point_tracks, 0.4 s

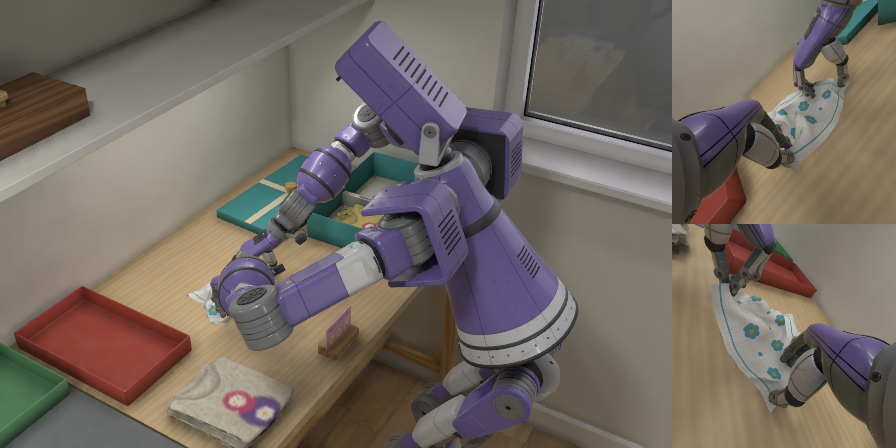R -201 141 2073, -3 84 55, -98 9 -18, 48, tips 15 15 124, 21 78 125, 4 78 125, -12 79 122. L -242 203 1923, -2 82 57, 58 48 -66, 0, tips 15 -37 125, 22 -49 125, 3 -45 125, -13 -47 122. Base. Camera 1281, 0 -83 -55
0: (254.8, 239.5, 2.007)
1: (269.3, 277.1, 2.079)
2: (242.5, 279.8, 2.066)
3: (0.015, 0.015, 0.124)
4: (0.021, 0.078, 0.125)
5: (0.004, 0.078, 0.125)
6: (-0.012, 0.079, 0.122)
10: (229.7, 268.9, 1.855)
11: (234.6, 311.2, 1.917)
12: (230.4, 306.5, 1.930)
13: (0.015, -0.037, 0.125)
14: (0.022, -0.049, 0.125)
15: (0.003, -0.045, 0.125)
16: (-0.013, -0.047, 0.122)
base: (0.000, 0.000, 0.000)

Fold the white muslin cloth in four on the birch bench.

0: (255.1, 240.2, 2.008)
1: (266.7, 278.1, 2.079)
2: (245.5, 280.1, 2.069)
3: (0.015, 0.022, 0.125)
4: (0.021, 0.070, 0.125)
5: (0.004, 0.070, 0.125)
6: (-0.012, 0.071, 0.122)
10: (229.6, 268.9, 1.855)
11: (234.5, 311.2, 1.917)
12: (230.3, 306.5, 1.930)
13: (0.019, -0.073, 0.107)
14: (0.018, -0.029, 0.116)
15: (0.006, -0.037, 0.120)
